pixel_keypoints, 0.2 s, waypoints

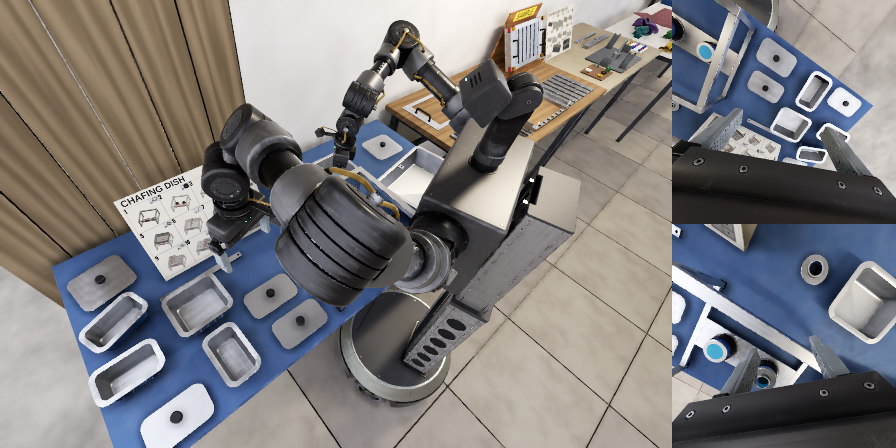R -2 -184 1105, -22 60 77, 8 -78 62, 70. L -187 46 657, -7 62 78, -51 65 -56, 110. Base. Camera 987, 7 -62 -78

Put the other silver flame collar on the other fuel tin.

R486384567472427571485406563 L400475500 B500500500
